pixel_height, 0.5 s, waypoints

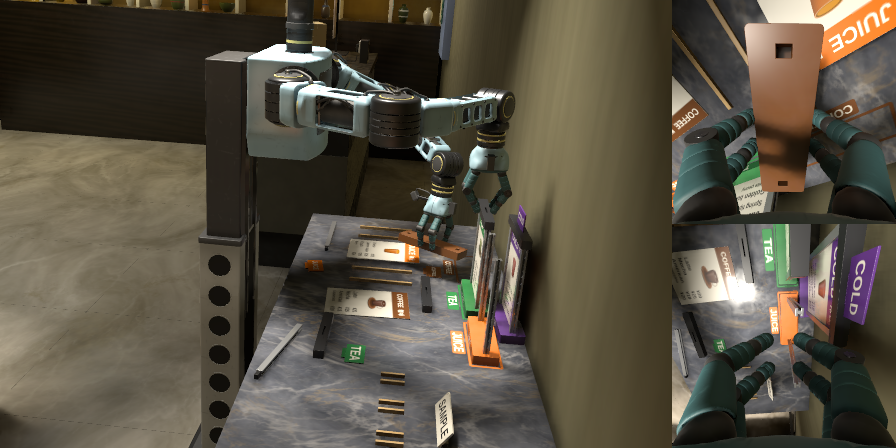R 353 463 1464, 4 100 0, 99 -4 -14, 20, tips 18 -18 131, 19 18 131, -19 18 131, -19 -18 131. L 305 687 1813, -8 99 -6, 60 10 80, 51, tips 18 33 130, 19 -34 131, -19 -34 131, -19 33 131. Base. Camera 782, 2 34 94, 100 -5 0

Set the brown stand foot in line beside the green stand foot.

R484204319500500500499t500501500i500500500m500500500r500500500 L433241085507421503485t500476494i500539486m500539486r500463486 B500500500
